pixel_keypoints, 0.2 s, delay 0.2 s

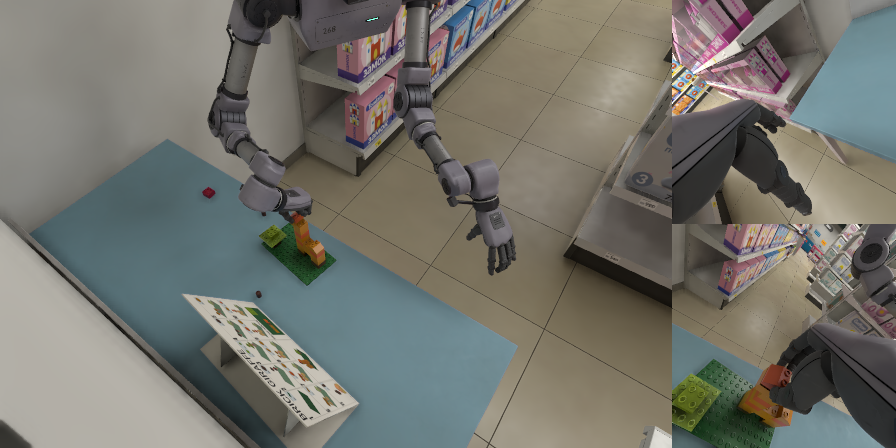R -114 -25 1219, 8 61 79, 69 -60 39, 26, tips 15 26 124, 22 67 125, 5 66 125, -12 43 55, -28 40 51. L 396 79 1136, 4 61 79, -39 -72 58, 96, tips 15 12 123, 26 -105 124, 5 -106 125, -16 -106 122, -40 -102 103. Base. Camera 1121, -4 -61 -79

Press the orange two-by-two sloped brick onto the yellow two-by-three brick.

R453446504456493506464483502t503528490i499486496m500486494r500500500l500499501 L655502500 B500500500
